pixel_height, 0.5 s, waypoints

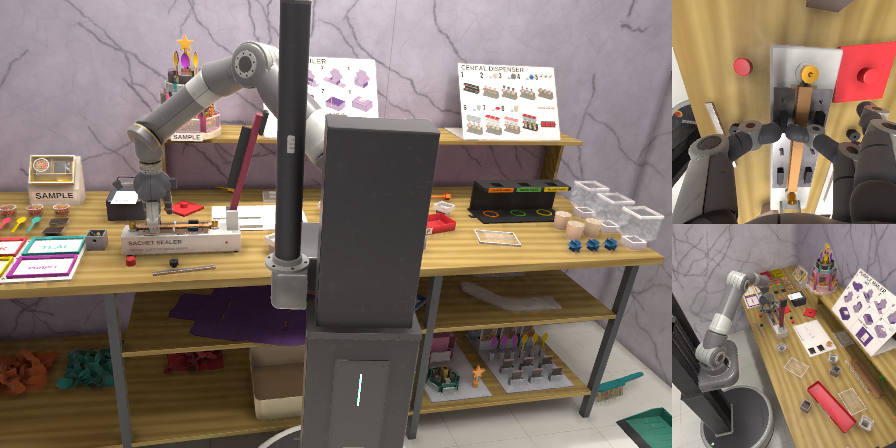R -480 652 1401, -1 100 7, -21 -7 97, 4, tips 0 -15 158, 30 102 173, 0 12 161, -30 107 171. Base. Camera 739, 3 40 92, 100 -7 0

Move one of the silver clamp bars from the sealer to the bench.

R155221101500500500497t500508495i500496503m500484491r500499500 B500500500
